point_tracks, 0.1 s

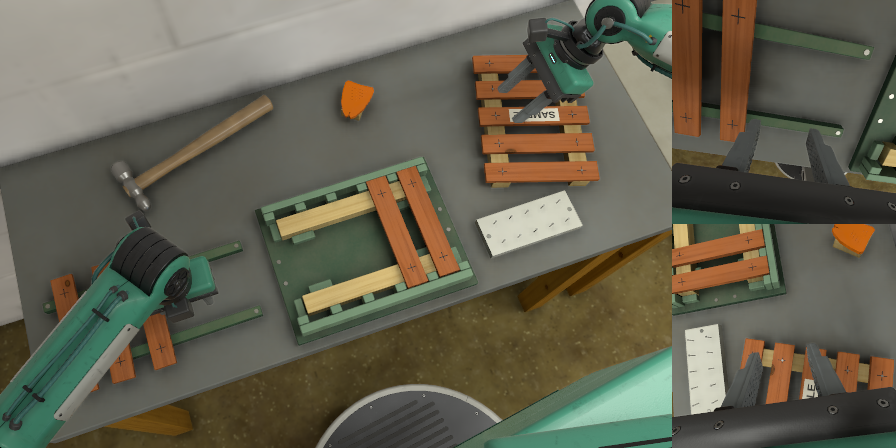R 289 -199 1038, -47 44 76, -32 -89 32, 48. L -226 121 980, 0 35 94, 95 -30 11, 50. Base. Camera 1060, 0 -34 -94
0: (568.6, 52.3, 0.947)
1: (521.9, 117.9, 1.027)
2: (504.7, 83.0, 1.049)
10: (167.9, 281.6, 0.867)
11: (209.5, 294.9, 0.984)
12: (165.2, 309.4, 0.976)
base: (0.000, 0.000, 0.000)

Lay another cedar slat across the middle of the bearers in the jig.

0: (568.6, 52.3, 0.947)
1: (521.9, 117.9, 1.027)
2: (504.6, 83.0, 1.049)
10: (131.8, 292.6, 0.864)
11: (177.6, 304.7, 0.980)
12: (132.8, 319.4, 0.972)
